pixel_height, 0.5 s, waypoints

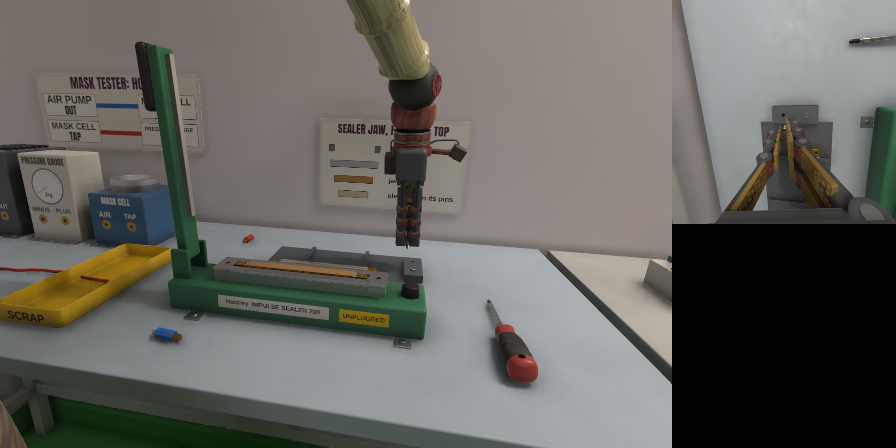R 147 222 679, 7 99 13, -18 14 -97, 7. Base. Camera 296, 1 29 96, 100 -3 0

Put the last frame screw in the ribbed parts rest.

R413245050486500508493 B500500500
